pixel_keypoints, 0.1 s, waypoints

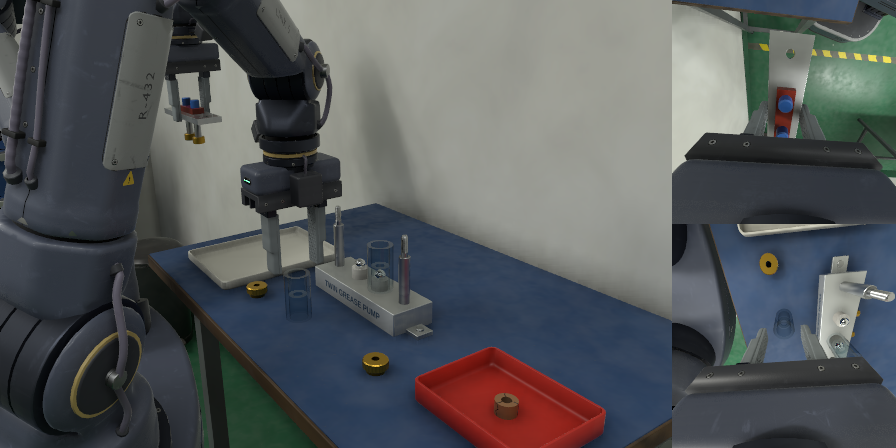R -49 41 759, 3 94 33, 84 -20 50, 48. L -264 -203 1131, 3 95 32, -84 20 -50, 43. Base. Camera 367, -3 -94 -33

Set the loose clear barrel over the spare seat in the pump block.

R455437511436586511483566510 L348231500344334504367331496 B500500500
